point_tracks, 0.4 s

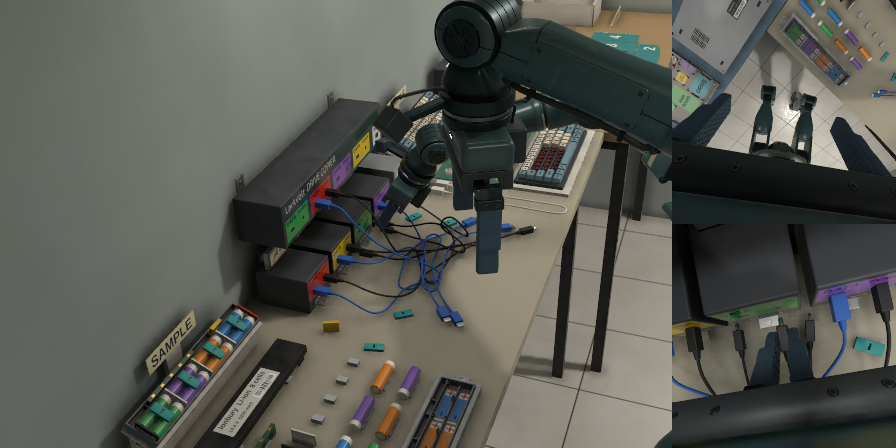R 98 -11 1660, -40 66 64, 41 -50 76, 11. L 140 4 836, 7 85 52, -6 -52 85, 110. Base. Camera 915, -7 -85 -52
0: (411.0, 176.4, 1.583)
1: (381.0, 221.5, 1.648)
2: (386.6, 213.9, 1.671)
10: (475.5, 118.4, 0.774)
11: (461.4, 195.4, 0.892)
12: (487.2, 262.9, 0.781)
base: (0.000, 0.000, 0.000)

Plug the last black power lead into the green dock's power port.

0: (410.8, 176.9, 1.584)
1: (381.9, 220.6, 1.653)
2: (385.6, 215.7, 1.669)
10: (475.5, 118.5, 0.774)
11: (461.5, 195.5, 0.892)
12: (487.3, 263.0, 0.781)
